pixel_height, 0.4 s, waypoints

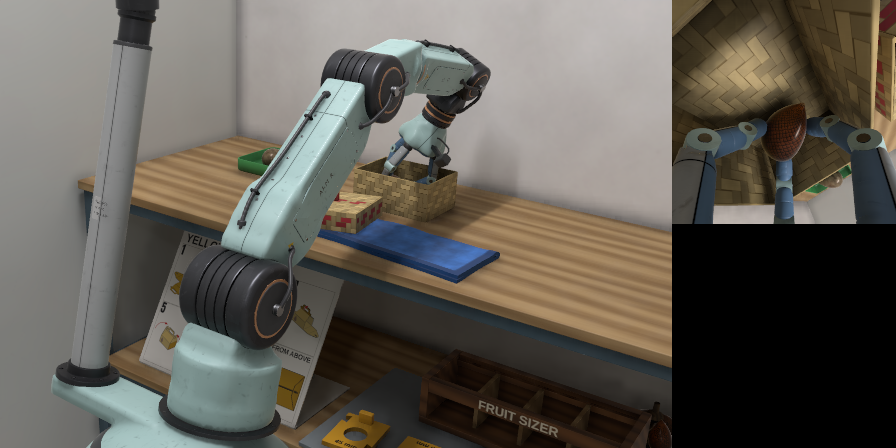R 135 497 1607, -44 89 15, -88 -45 11, 44, tips 0 -28 146, 27 16 146, -26 15 146. Base. Camera 536, 1 34 94, 100 -4 0

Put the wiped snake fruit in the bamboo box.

R394181039500500500507t500496500i503502500m497502500 B500500500
